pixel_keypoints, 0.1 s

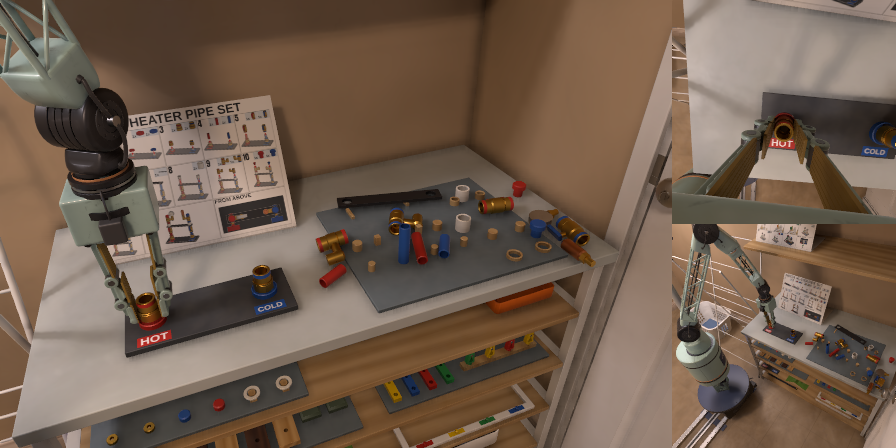R -327 139 843, 4 83 56, 95 -20 23, 37. Base. Camera 623, -4 -83 -55

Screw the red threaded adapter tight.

R294534501294617509332617492 B500500500
